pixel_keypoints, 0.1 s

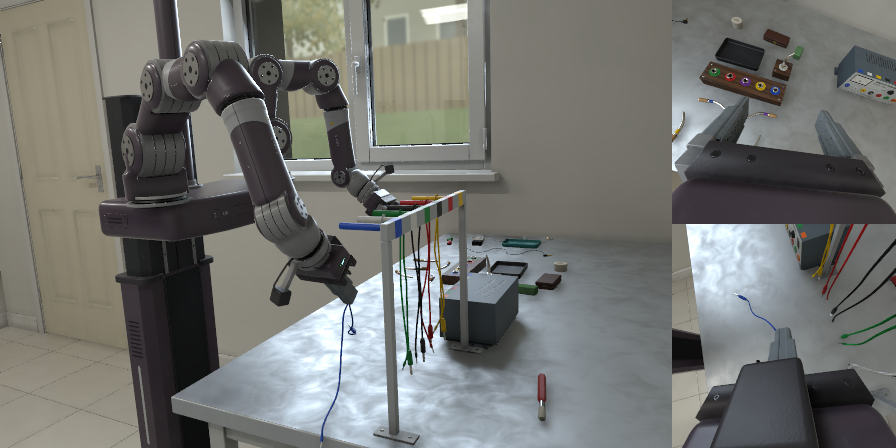R 21 122 991, 46 60 66, 80 5 -60, 0. L 194 1 1538, 76 62 -22, -39 15 -91, 94. Base. Camera 1243, -6 -98 -18

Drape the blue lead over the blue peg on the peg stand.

R463519454495580457507583452 L536459500 B500500500
